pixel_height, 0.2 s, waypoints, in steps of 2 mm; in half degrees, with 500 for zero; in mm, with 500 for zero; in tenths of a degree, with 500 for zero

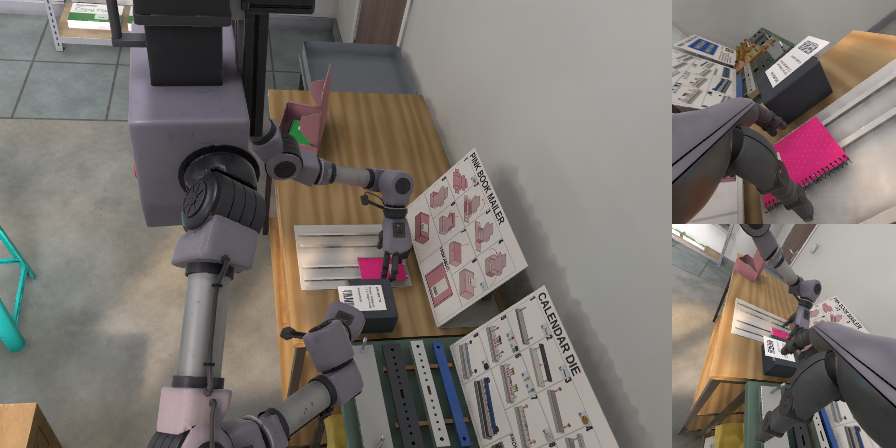R 138 1038 631, 5 99 13, 34 -14 93, 65, tips 15 -8 124, 25 100 126, 5 43 74, -11 40 66, -27 38 59. L 301 1198 972, 0 100 0, -14 0 99, 96, tips 15 10 124, 26 -103 125, 5 -103 125, -11 -40 66, -27 -38 60. Base. Camera 2039, 10 73 67, 99 -14 0

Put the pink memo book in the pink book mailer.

R331333501499500500499t500500500i500500500m500500500r500500500l500500500 L381264412500501499495t500494502i500502501m500502500r500500499l500500499 B500500500
